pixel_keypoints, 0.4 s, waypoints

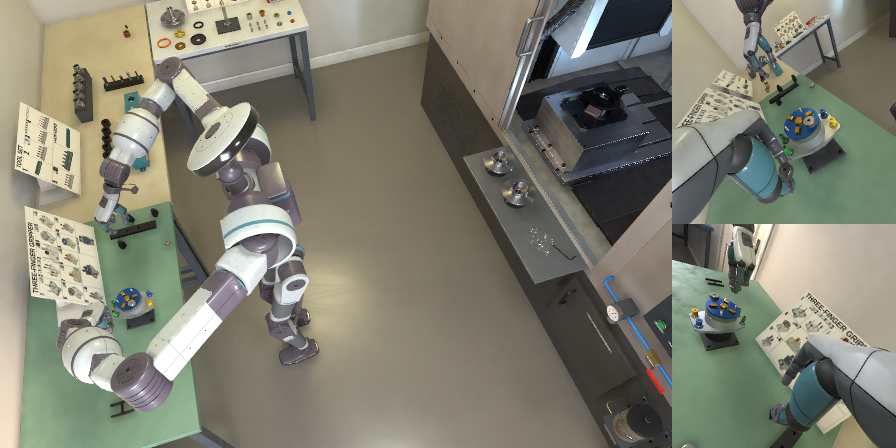R -869 8 1956, 5 53 85, -64 67 -38, 19, tips 22 30 153, 22 86 155, 9 54 92. L -826 366 1775, 4 53 84, 29 80 -52, 8, tips 21 -37 153, 24 -77 155, 9 -54 80. Base. Camera 1805, -5 -53 -84

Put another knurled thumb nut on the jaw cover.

R270477500287498499281504501t500500500i500500500m500500499 L257589500273613501272606498t501494499i501506499m500498498 B500500500
